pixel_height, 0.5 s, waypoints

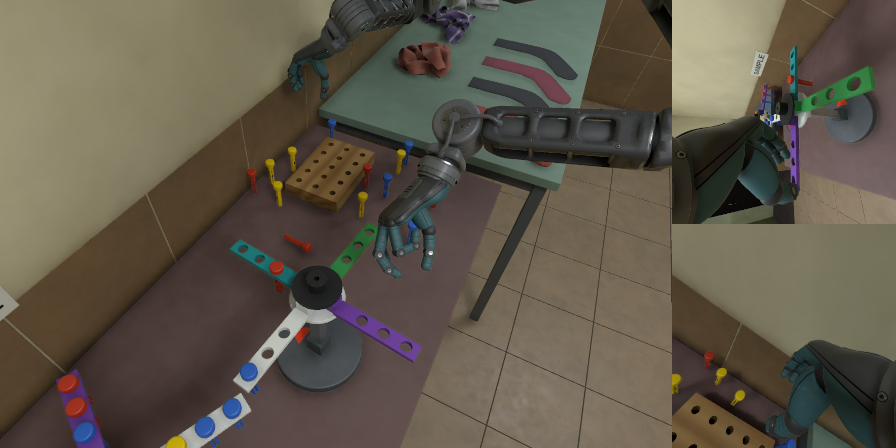R -57 549 957, 0 100 0, -88 0 47, 60, tips 15 9 124, 21 84 125, 4 84 125, -12 85 122. L 126 529 396, 18 75 -63, 97 -2 25, 35, tips 15 -22 124, 23 -72 125, 6 -72 125, -10 -40 66. Base. Camera 797, 1 74 67, 100 -2 0

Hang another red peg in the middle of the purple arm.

R309089248t501500500i500500500m500500500r500500500 L405251286500500500501t500500500m500500500r500500500 B500500500
